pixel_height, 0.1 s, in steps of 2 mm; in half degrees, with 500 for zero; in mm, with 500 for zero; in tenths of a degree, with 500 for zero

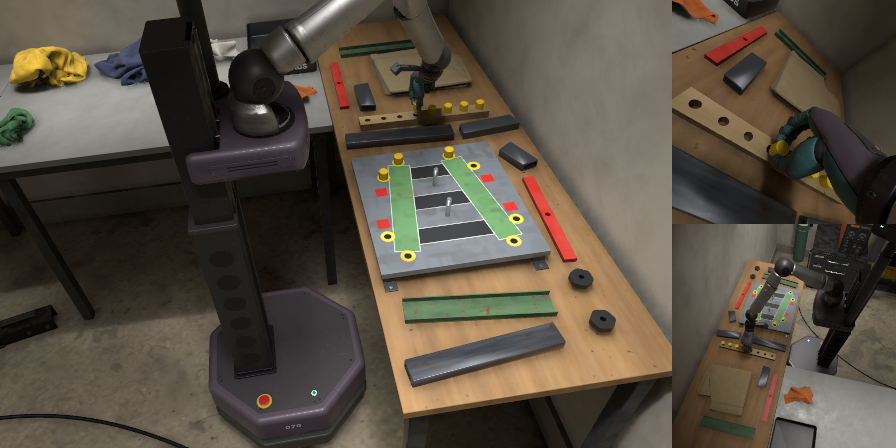R 197 895 1430, 0 100 0, -11 0 99, 18, tips 15 31 124, 24 63 125, 7 64 125, -10 40 59, -21 40 53. Base. Camera 1804, -4 70 72, 100 6 0

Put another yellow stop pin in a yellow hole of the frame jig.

R424106459500500500485t501514496i499492497m500493497r500501498l500501499
